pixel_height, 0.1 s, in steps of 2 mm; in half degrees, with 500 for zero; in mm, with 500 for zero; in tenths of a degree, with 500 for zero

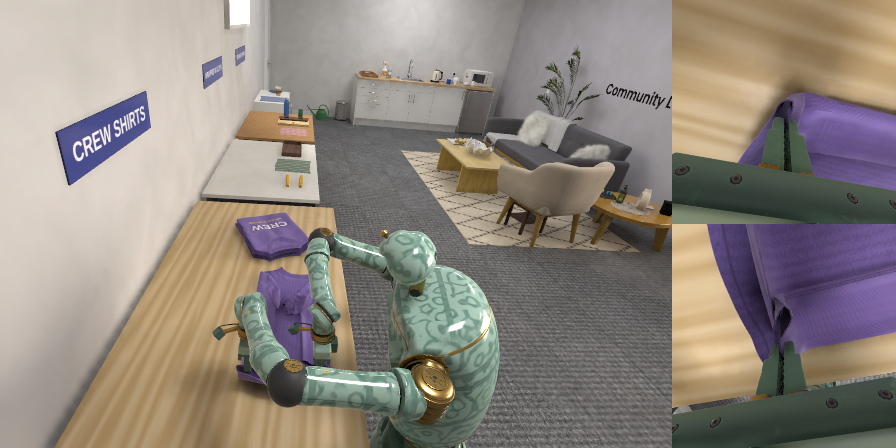R 38 912 810, 1 100 -3, -6 3 100, 3. L -172 912 803, -4 100 -5, -7 5 100, 4. Base. Camera 1781, 4 46 88, 100 -9 0

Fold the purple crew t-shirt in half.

R319356446499500500497 L248353447497500504496 B500500500
